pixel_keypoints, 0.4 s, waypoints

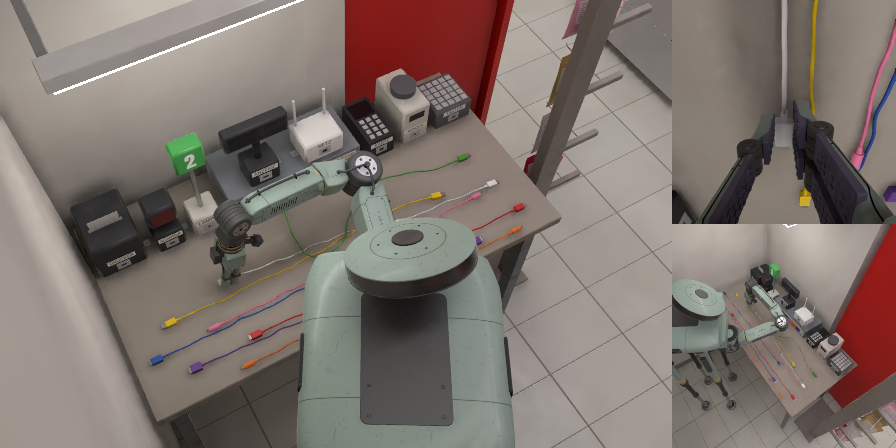R -279 136 1963, -16 60 78, 45 75 -48, 16. Base. Camera 1771, -1 -54 -84

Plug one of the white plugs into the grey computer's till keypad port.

R404510494400544494401554498 B500500500
